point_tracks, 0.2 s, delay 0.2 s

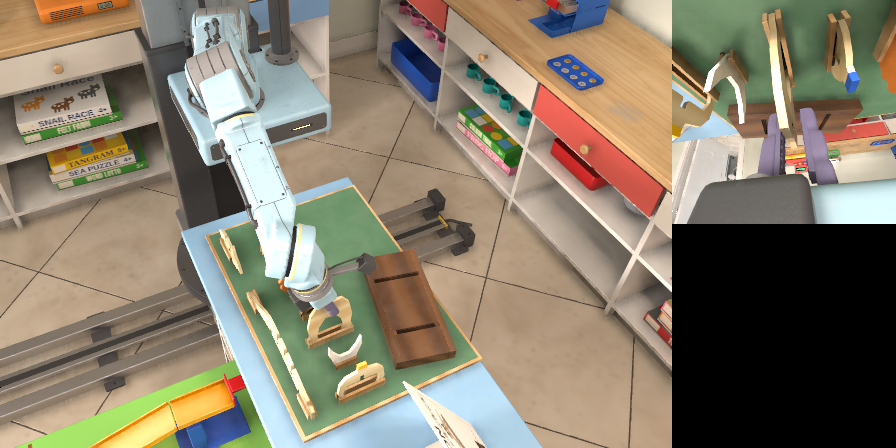R -8 143 1118, 31 53 79, -44 -65 61, 15. Camera 1021, 0 -68 -73
0: (306.1, 273.4, 1.023)
1: (334.7, 313.9, 1.107)
2: (325.8, 299.1, 1.128)

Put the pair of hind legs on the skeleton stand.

0: (305.6, 276.1, 1.031)
1: (334.0, 316.1, 1.115)
2: (325.3, 301.4, 1.136)
